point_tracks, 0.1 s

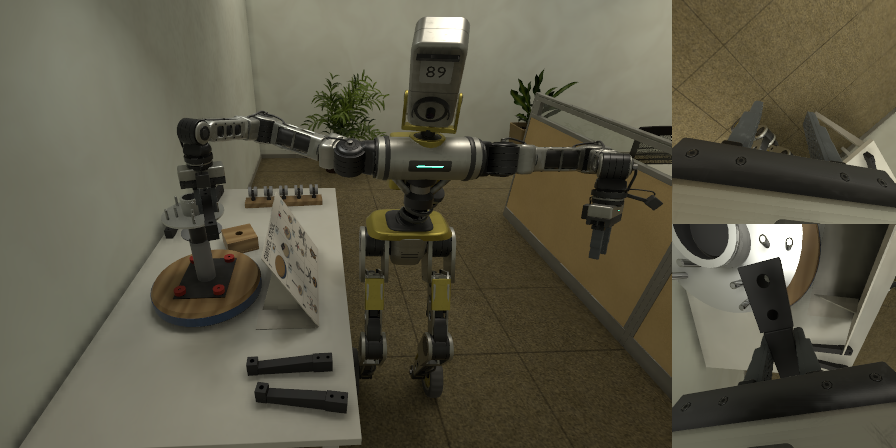R -348 -44 989, -1 87 50, 93 -17 33, 26. L 650 68 902, -1 97 24, -75 15 -64, 52. Base. Camera 839, 1 -86 -51
0: (199.3, 165.1, 0.929)
1: (198.0, 208.3, 0.981)
2: (215.6, 205.6, 0.996)
10: (606.1, 202.9, 0.874)
11: (593.0, 253.5, 0.879)
12: (601.4, 247.7, 0.925)
base: (0.000, 0.000, 0.000)

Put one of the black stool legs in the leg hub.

0: (199.0, 165.3, 0.928)
1: (202.8, 207.7, 0.985)
2: (210.5, 206.5, 0.991)
10: (606.1, 202.9, 0.874)
11: (593.0, 253.6, 0.879)
12: (601.3, 247.8, 0.925)
